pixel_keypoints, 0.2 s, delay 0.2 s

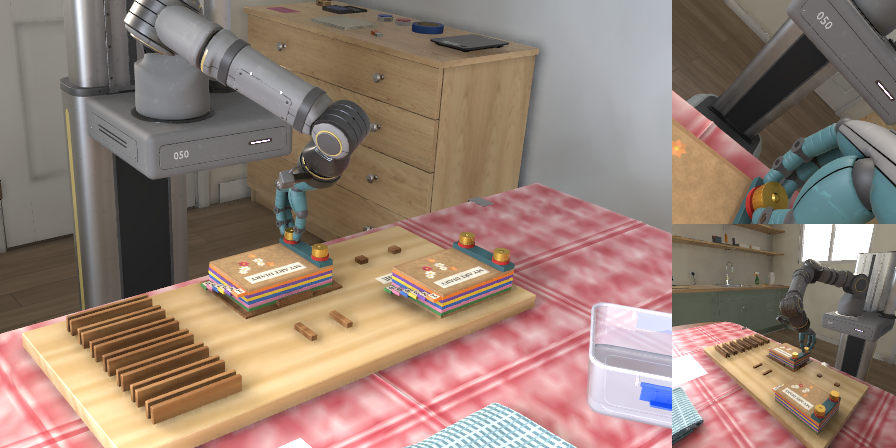R -66 10 1283, -5 92 39, -50 -36 79, 15, tips 13 25 104, 20 52 105, 5 53 105. Base. Camera 600, 4 -92 -39

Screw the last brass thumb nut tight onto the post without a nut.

R458396500461513502452502498t500499500i500501500m500501500 B500500500
